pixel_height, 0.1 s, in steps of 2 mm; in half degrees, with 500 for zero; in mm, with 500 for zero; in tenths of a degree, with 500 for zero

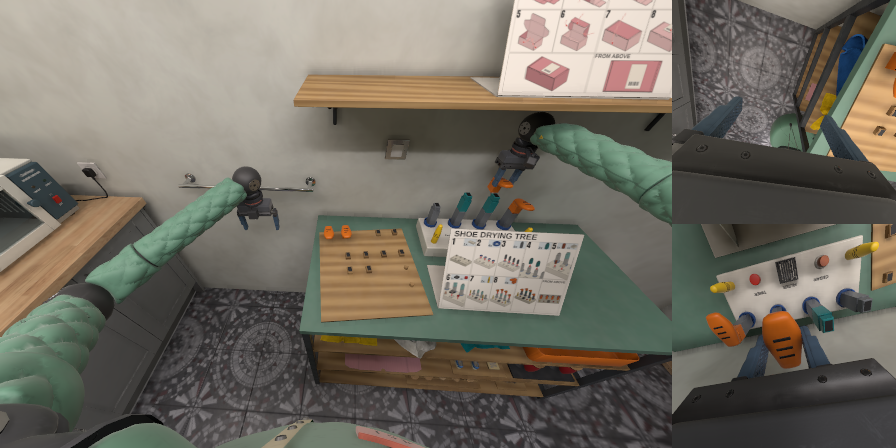R 626 503 731, 0 100 0, -100 0 5, 44. L -286 630 631, 0 100 0, 100 0 0, 110. Base. Camera 1636, 0 70 71, 100 0 0

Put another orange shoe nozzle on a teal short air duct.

R507184561500500499492 L261225503500500500500 B500500500
